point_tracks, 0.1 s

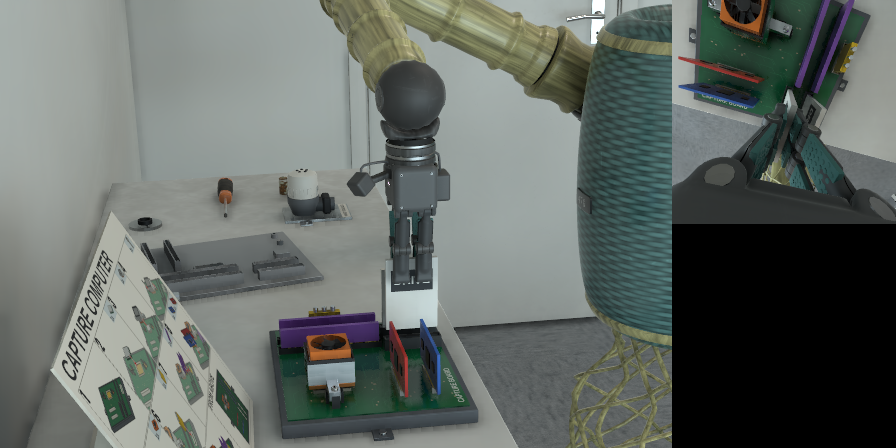R 99 58 1390, 3 95 31, -12 -31 94, 6. Camera 626, -3 -95 -31
0: (409.6, 179.2, 1.353)
1: (411.9, 270.1, 1.378)
2: (408.3, 263.3, 1.402)

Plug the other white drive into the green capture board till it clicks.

0: (410.2, 182.8, 1.355)
1: (412.4, 272.8, 1.383)
2: (409.5, 267.5, 1.402)
